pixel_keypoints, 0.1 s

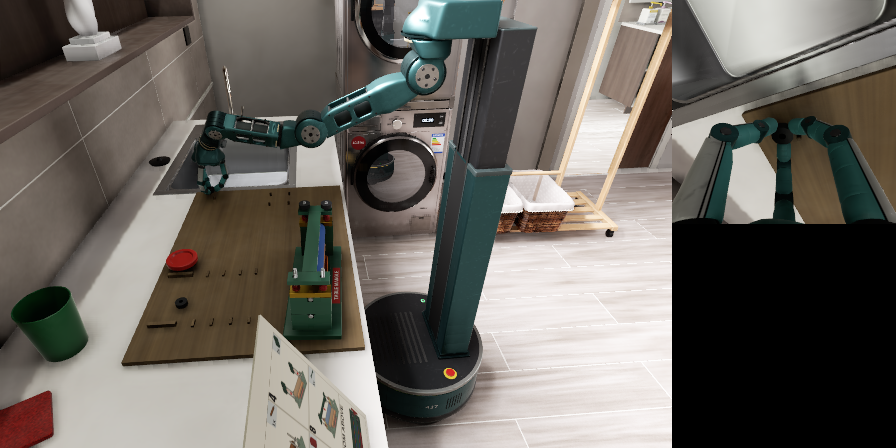R -405 -119 1320, -9 83 55, 69 45 -57, 19, tips 0 -18 151, 13 7 152, -19 11 152. Base. Camera 672, -2 -83 -56

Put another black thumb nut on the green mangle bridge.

R372386476374437474378441480t500510496i485492491m517491492 B500500500
